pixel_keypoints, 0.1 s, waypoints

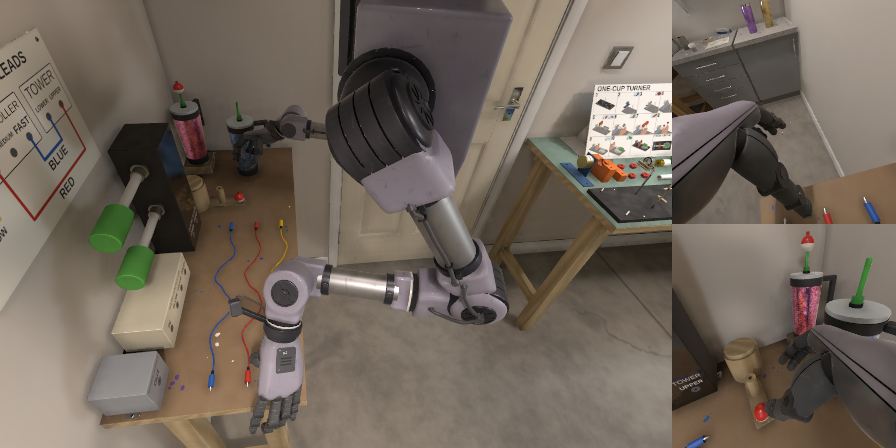R -306 -210 1164, -44 88 19, -79 -48 39, 52, tips 15 13 124, 23 80 125, 5 80 125, -11 40 66, -27 38 59. L -145 306 639, -41 63 66, -24 -77 59, 96, tips 15 12 123, 26 -105 124, 5 -106 125, -16 -106 122, -40 -102 103. Base. Camera 813, 3 -72 -70

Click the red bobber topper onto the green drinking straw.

R425380528417435521402419526t500499500i500500500r500501499l500500500 L440712500417700500424799500 B500500500
